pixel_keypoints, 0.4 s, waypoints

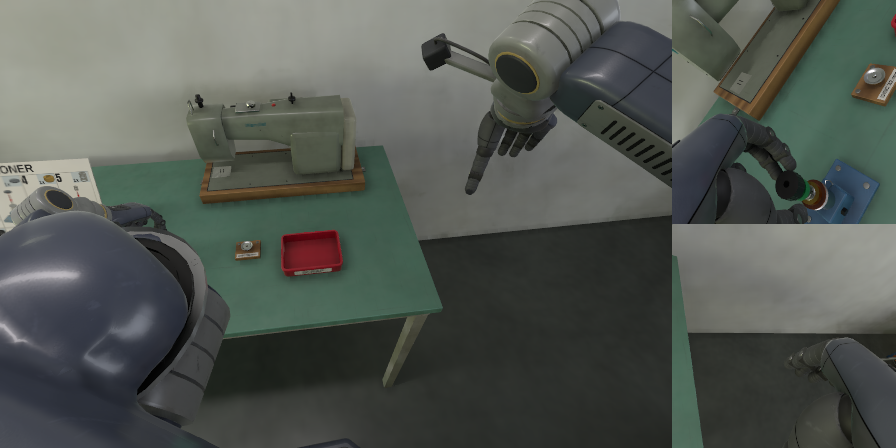R 226 -90 482, 0 65 76, 58 -62 53, 96, tips 15 -12 123, 21 106 124, 4 106 125, -13 107 122, -28 104 102. L -448 40 771, -1 66 75, -36 70 -62, 30, tips 16 -24 124, 24 -70 125, 6 -70 125, -10 -40 64, -21 -39 59. Camera 750, 0 -65 -76

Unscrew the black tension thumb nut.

R682294499 L292471500309526515323519487t500492500i500506500m500507500r500500501l500500501
